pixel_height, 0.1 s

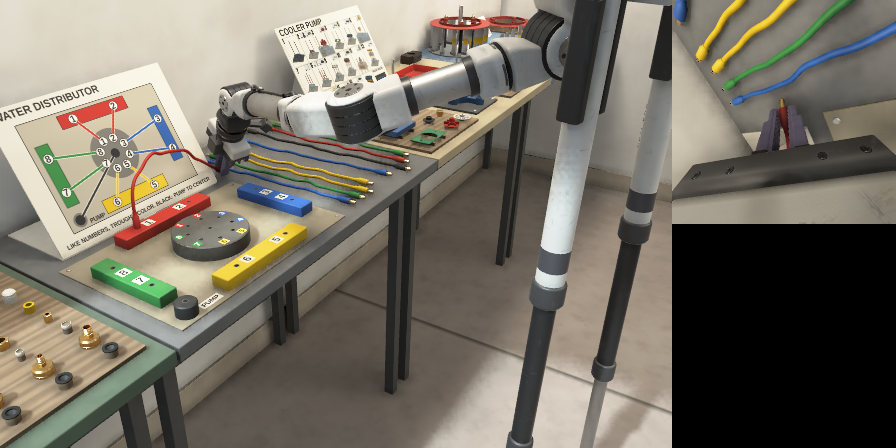R -280 614 1443, -29 86 41, 57 50 -65, 13. Base. Camera 641, -1 47 88, 100 2 0

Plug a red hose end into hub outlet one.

R219153067488504508488 B500500500
